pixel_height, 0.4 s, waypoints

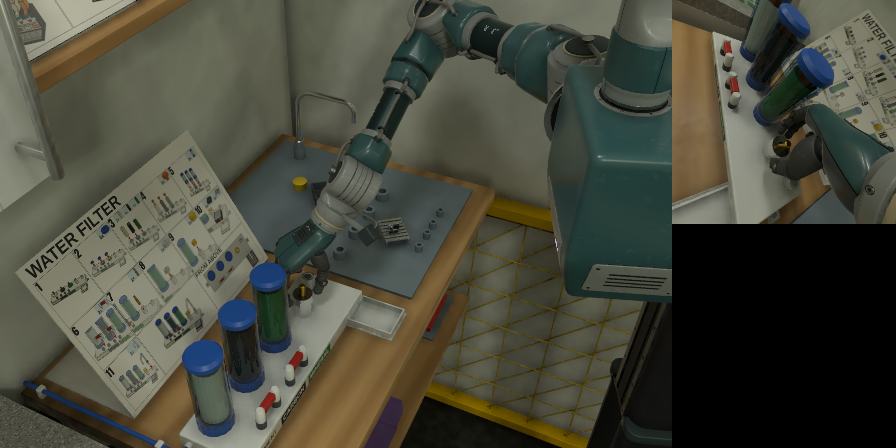R -72 881 878, 0 100 0, -92 0 -39, 41, tips 15 19 125, 24 75 125, 6 75 125, -10 40 66, -22 39 59. Base. Camera 962, -1 64 77, 100 2 0

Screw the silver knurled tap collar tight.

R301292080499500500494t500504500i500496500m500497500r500500500l500500499 B500500500
